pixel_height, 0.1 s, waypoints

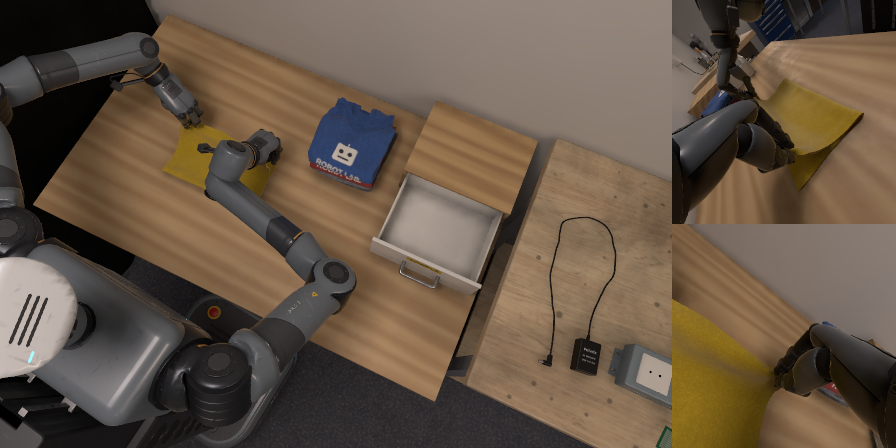R -191 1119 542, 1 100 1, 51 -1 86, 0, tips 15 36 124, 24 51 125, 6 50 125, -13 48 121. L -404 1120 645, 1 100 -3, -78 2 62, 2, tips 17 -35 124, 24 -52 125, 6 -56 126, -13 -48 121. Base. Camera 1196, 0 95 30, 100 0 0

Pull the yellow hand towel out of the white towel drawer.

R265155061500506500500t505531486i498481491m500489494r500500500 L190121060502493501498t504468486i498518492m500512494r500500500 B500500500
